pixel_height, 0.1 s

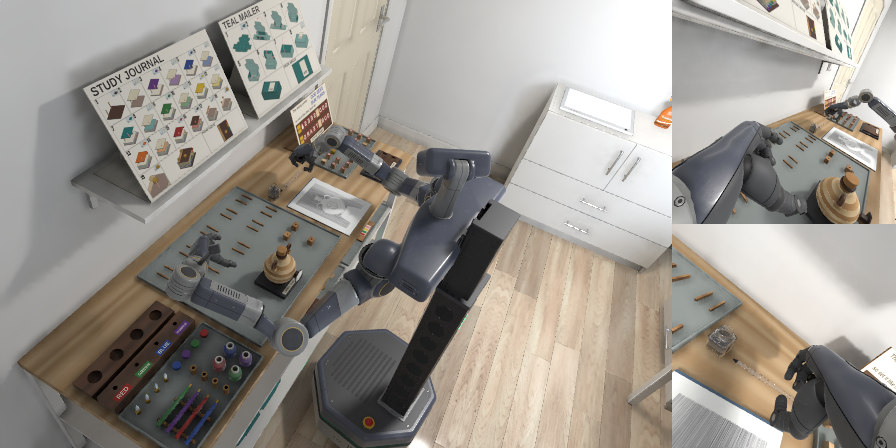R 47 1236 1524, 0 100 1, -89 -1 46, 13, tips 17 27 106, 17 67 108, 6 43 74, -10 40 66, -22 39 60. L -159 1075 914, 59 63 51, 56 14 -82, 59, tips 15 3 124, 15 -97 126, 6 -44 74, -10 -41 66, -21 -40 59. Base. Camera 1321, 11 70 70, 99 -15 0

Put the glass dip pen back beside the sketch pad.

R303165108500500500499t500501499i500500500m500500500r500500500l500500500 L224250246500500500501t500501500m500500500r500500500l500500500 B500500500
